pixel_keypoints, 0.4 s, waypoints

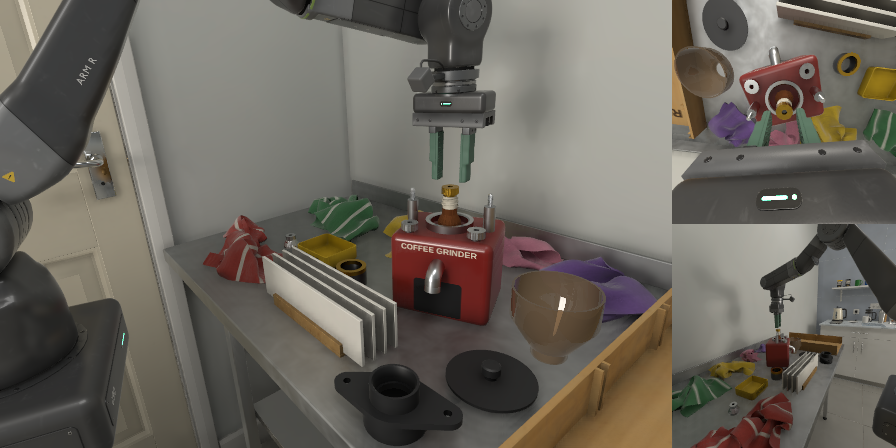R 180 -81 657, 6 94 35, -77 -17 61, 35. Base. Camera 396, -7 -93 -35

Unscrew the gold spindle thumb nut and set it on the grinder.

R614328514629446513597440512 B500500500
